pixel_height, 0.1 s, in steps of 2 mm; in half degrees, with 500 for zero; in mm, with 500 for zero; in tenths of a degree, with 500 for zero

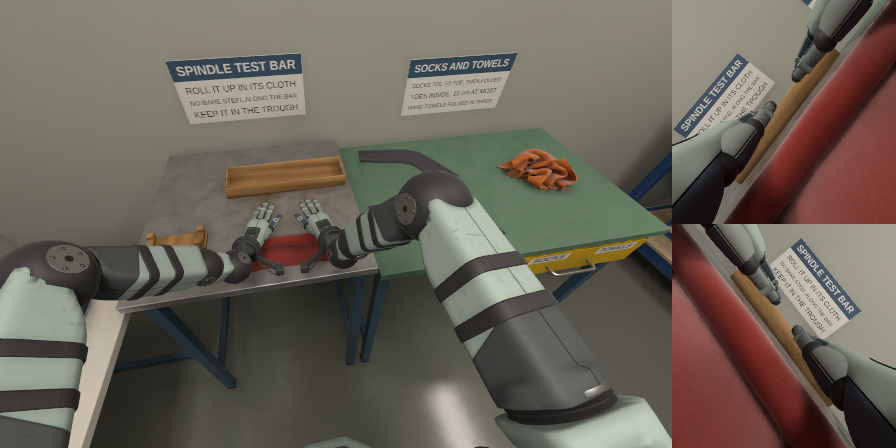R -62 608 525, -19 87 45, -35 -49 80, 25, tips 46 87 62, 23 121 81, 4 128 86, -15 122 82. L -185 607 508, 4 87 50, -6 50 -86, 24, tips 46 -87 62, 23 -120 81, 4 -128 86, -14 -119 85. Base. Camera 1462, 0 74 67, 100 0 0

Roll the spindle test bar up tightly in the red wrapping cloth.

R313232423501500500499t501500499i500500500m500500500r500500500 L268237424500500500499t500501501i500500500m500501500r500497496
